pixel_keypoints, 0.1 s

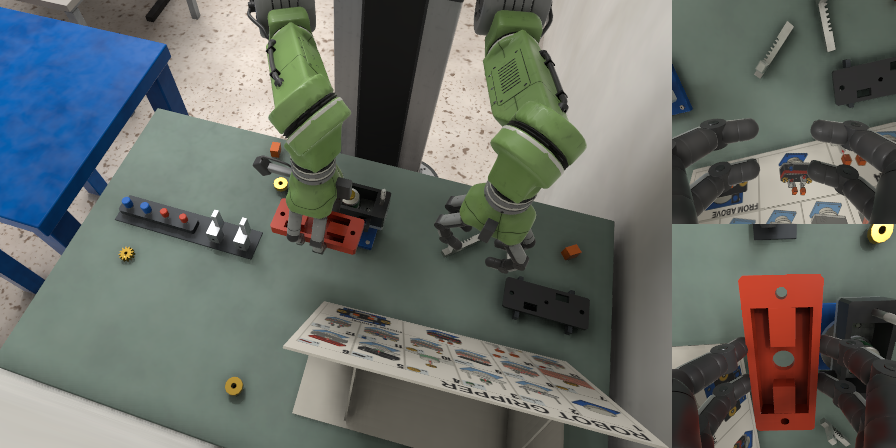R -30 -1 759, 0 49 87, 30 -83 47, 52, tips 18 -35 146, 18 34 146, -18 34 146, -18 -35 147. L 218 36 725, 1 48 88, 85 46 -26, 38, tips 18 27 131, 18 -27 130, -18 -27 131, -18 27 130. Base. Camera 1603, -1 -48 -88

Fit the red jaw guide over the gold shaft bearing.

R497413481492502490503458480t500514497i500479495m500479495r500521495 L662474500657547499621519501t500500500i500500500m500500500r500500500 B500500500
